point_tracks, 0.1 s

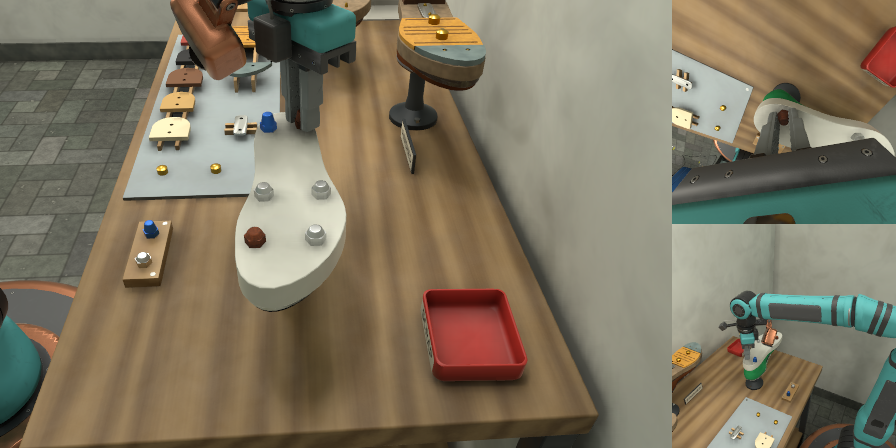R -36 -120 616, -1 75 66, 69 48 -54, 15. Camera 1263, 1 -75 -66
0: (298.5, 1.6, 0.537)
1: (291.2, 107.0, 0.625)
2: (312.2, 119.1, 0.607)

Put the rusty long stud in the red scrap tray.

0: (298.3, -1.7, 0.536)
1: (292.4, 109.2, 0.616)
2: (310.2, 111.6, 0.613)
